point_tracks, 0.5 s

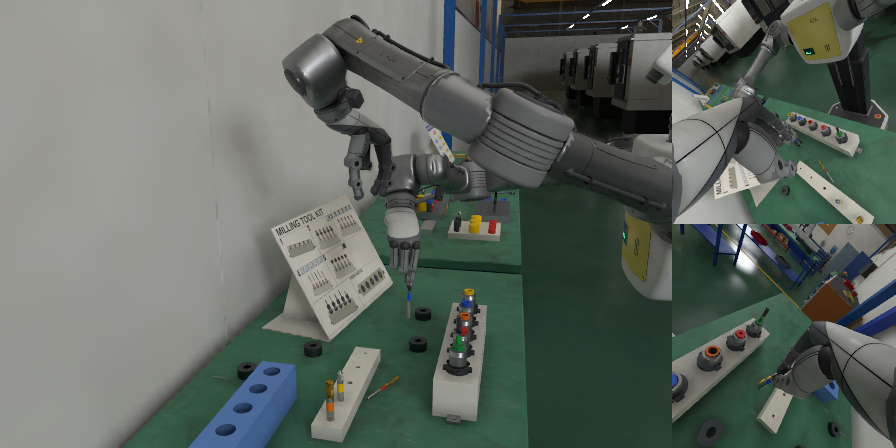R 151 115 1229, 1 97 25, -7 25 -97, 0, tips 17 41 134, 18 59 135, 7 49 68, -11 47 60. L 58 -60 1022, 2 97 26, -72 19 -67, 32, tips 15 -27 134, 26 -75 136, 7 -75 135, -11 -43 71. Base. Camera 627, -2 -97 -25
0: (408.8, 222.5, 1.198)
1: (407.2, 276.7, 1.238)
2: (407.6, 280.0, 1.219)
3: (0.017, 0.041, 0.134)
4: (0.018, 0.059, 0.135)
5: (0.007, 0.049, 0.068)
6: (-0.011, 0.047, 0.060)
10: (367.7, 118.2, 0.991)
11: (358.0, 190.6, 1.004)
12: (378.3, 186.0, 1.039)
13: (0.015, -0.027, 0.134)
14: (0.026, -0.075, 0.136)
15: (0.007, -0.075, 0.135)
16: (-0.011, -0.043, 0.071)
base: (0.000, 0.000, 0.000)

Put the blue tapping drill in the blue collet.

0: (455.5, 196.2, 1.227)
1: (452.0, 250.0, 1.267)
2: (456.0, 252.6, 1.248)
3: (0.018, 0.053, 0.130)
4: (0.020, 0.046, 0.130)
5: (0.007, 0.048, 0.068)
10: (367.8, 118.1, 0.991)
11: (358.0, 190.6, 1.004)
12: (378.4, 186.0, 1.039)
13: (0.014, -0.027, 0.134)
14: (0.026, -0.076, 0.136)
15: (0.007, -0.074, 0.135)
16: (-0.011, -0.043, 0.070)
